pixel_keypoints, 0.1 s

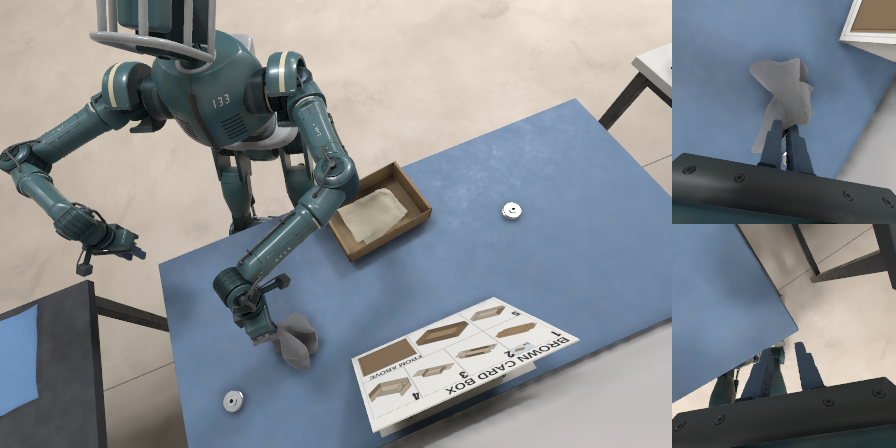R -554 87 965, 12 42 90, -99 9 9, 28. L -156 246 834, 19 60 78, 35 70 -62, 8. Base. Camera 1776, -11 -42 -90

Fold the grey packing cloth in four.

R269521500 L416614527435652525434641520 B500500500
